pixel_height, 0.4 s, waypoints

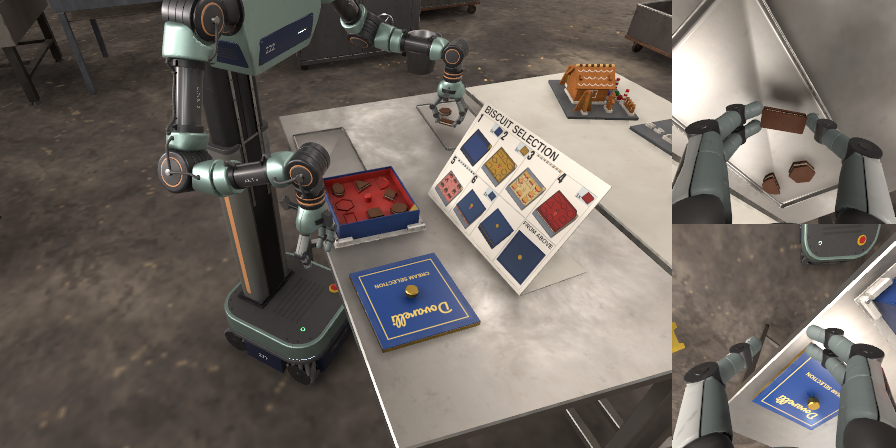R -72 719 740, 0 100 0, 51 0 86, 50, tips 0 -34 145, 12 33 146, -12 33 146. L 359 780 1451, 0 100 0, -90 0 45, 47, tips 0 33 145, 12 -30 146, -12 -33 146. Base. Camera 822, -2 65 76, 100 4 0

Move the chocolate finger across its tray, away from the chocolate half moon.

R315252103500500500499t500500500i500500500m500500500 L445123028500500500485t500496499i500503500m500505499 B500500500
